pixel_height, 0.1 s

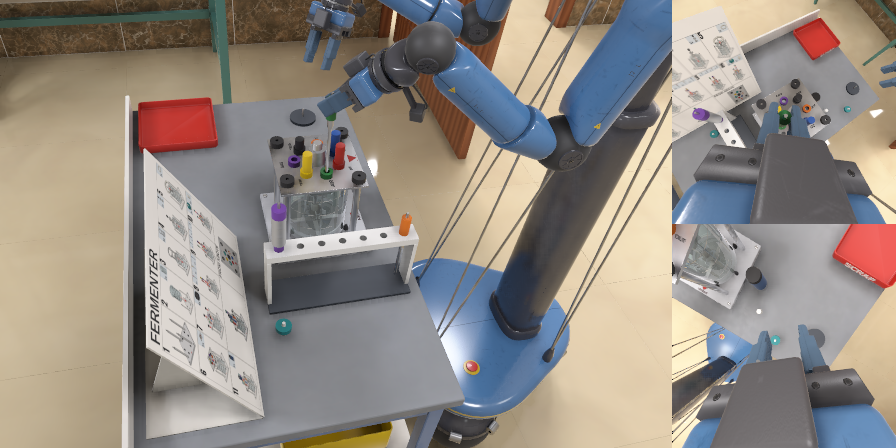R 8 731 1236, -25 90 -34, -81 0 59, 40. L 32 599 874, -62 71 33, 48 1 88, 18. Base. Camera 959, 5 72 70, 100 -7 0

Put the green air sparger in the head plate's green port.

R317060228 L330099358501502500482 B500500500
